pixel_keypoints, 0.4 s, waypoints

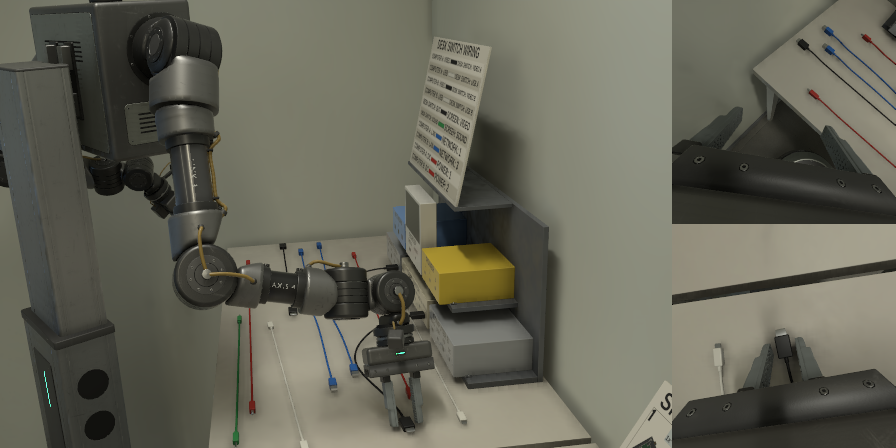R 116 322 1220, 13 98 -13, -98 10 -19, 32. L -386 -1 1960, 52 62 59, 62 20 -76, 110. Base. Camera 1486, -5 -95 -29

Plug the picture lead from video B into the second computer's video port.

R558679500574786498562789503 L327455499368506500345491500 B500500500
